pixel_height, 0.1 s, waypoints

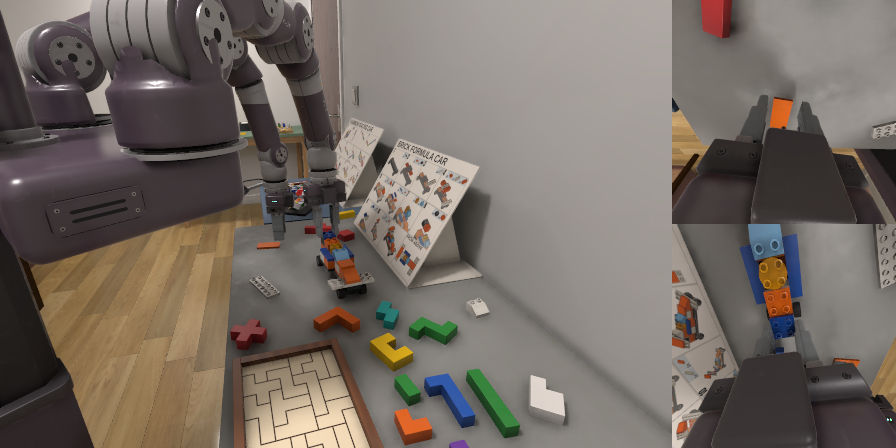R -33 356 865, 3 100 -9, -95 0 -32, 31. L -172 404 979, 0 100 0, 6 0 -100, 45. Base. Camera 447, -1 37 93, 100 3 0

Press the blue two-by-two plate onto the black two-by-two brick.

R326230091500500500508 L279231043 B500500500
